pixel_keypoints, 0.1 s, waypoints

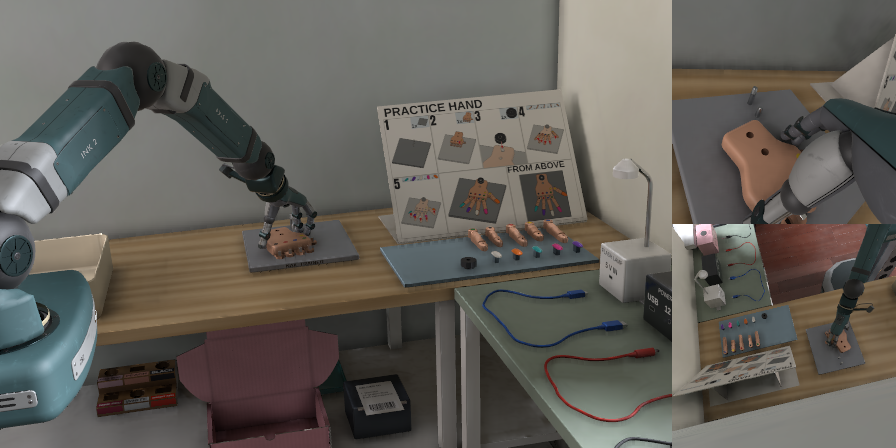R -107 23 1653, -13 86 50, 72 -27 65, 94, tips 15 -9 124, 21 98 127, 4 102 125. Base. Camera 591, -6 -94 -32

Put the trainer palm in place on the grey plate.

R453444501425532501469509503t500500500i500504499m500500500 B500500500
